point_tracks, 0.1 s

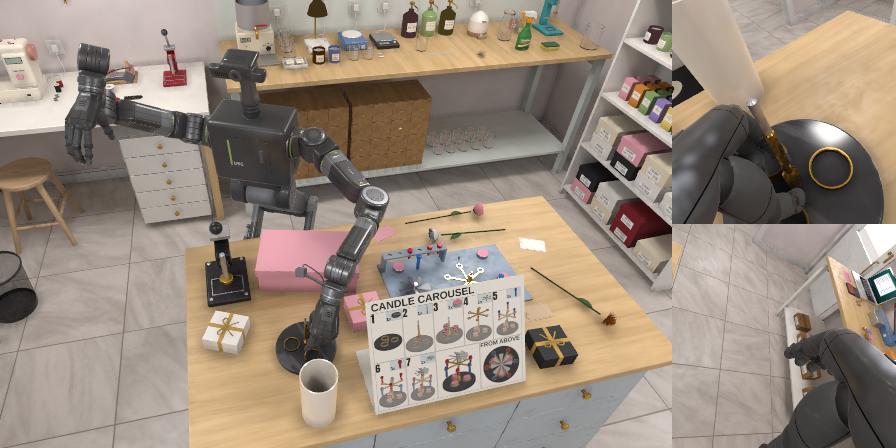R -625 -202 1297, -2 74 67, -21 65 -73, 96, tips 15 -12 123, 21 106 124, 4 106 125, -13 107 122, -28 104 102. L -78 323 1353, -39 68 62, 0 -67 74, 13, tips 15 -27 124, 15 -66 126, 7 -43 66, -10 -42 59, -22 -41 53. Base. Camera 1186, 2 -74 -67
0: (83.8, 105.4, 1.217)
1: (110.2, 135.1, 1.340)
2: (85.6, 158.7, 1.255)
3: (0.015, -0.012, 0.123)
4: (0.021, 0.106, 0.124)
5: (0.004, 0.106, 0.125)
6: (-0.013, 0.107, 0.122)
7: (-0.028, 0.104, 0.102)
10: (322.8, 315.7, 1.278)
11: (306.7, 335.2, 1.365)
12: (306.3, 345.4, 1.341)
13: (0.015, -0.027, 0.124)
14: (0.015, -0.066, 0.126)
15: (0.007, -0.043, 0.066)
16: (-0.010, -0.042, 0.059)
17: (-0.022, -0.041, 0.053)
base: (0.000, 0.000, 0.000)

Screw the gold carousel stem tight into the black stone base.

0: (83.7, 105.4, 1.217)
1: (110.1, 135.1, 1.340)
2: (85.6, 158.7, 1.255)
10: (321.9, 311.2, 1.290)
11: (304.5, 335.4, 1.365)
12: (307.8, 345.1, 1.342)
14: (0.015, -0.067, 0.126)
15: (0.007, -0.043, 0.071)
16: (-0.010, -0.041, 0.063)
17: (-0.021, -0.039, 0.057)
